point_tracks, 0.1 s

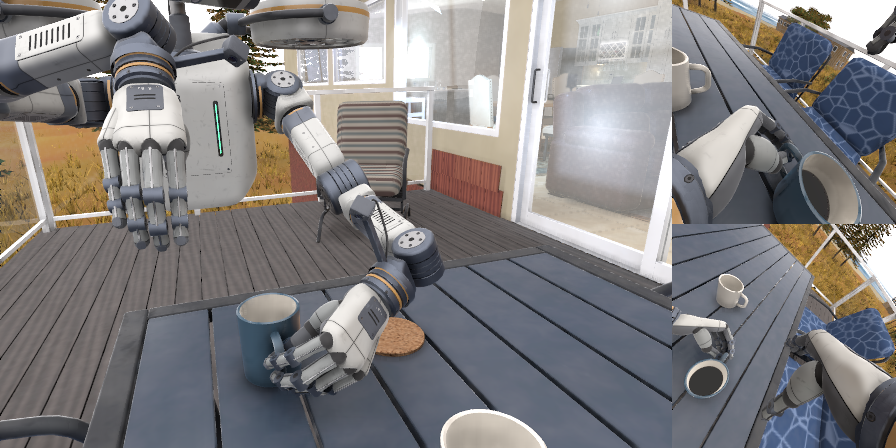R -169 -7 454, 3 95 31, 30 28 -91, 96, tips 15 -12 123, 21 106 124, 4 106 125, -13 107 122, -28 104 102. L -68 160 497, -85 50 18, 2 -31 95, 1, tips 15 -37 124, 21 -51 124, 4 -55 125, -13 -51 122, -28 -51 110. Camera 1078, -3 -95 -31
0: (157.3, 97.6, 0.418)
1: (177.0, 202.7, 0.507)
2: (172.5, 232.8, 0.402)
3: (0.015, -0.012, 0.123)
4: (0.021, 0.106, 0.124)
5: (0.004, 0.106, 0.125)
6: (-0.013, 0.107, 0.122)
7: (-0.028, 0.104, 0.102)
10: (366.1, 313.9, 0.476)
11: (277.7, 356.2, 0.507)
12: (275.0, 367.0, 0.487)
13: (0.015, -0.037, 0.124)
14: (0.021, -0.051, 0.124)
15: (0.004, -0.055, 0.125)
16: (-0.013, -0.051, 0.122)
17: (-0.028, -0.051, 0.110)

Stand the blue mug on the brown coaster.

10: (366.1, 313.1, 0.476)
11: (277.6, 355.6, 0.506)
12: (275.0, 366.1, 0.487)
13: (0.017, -0.060, 0.115)
14: (0.020, -0.044, 0.121)
15: (0.005, -0.047, 0.122)
16: (-0.012, -0.047, 0.120)
17: (-0.028, -0.051, 0.109)
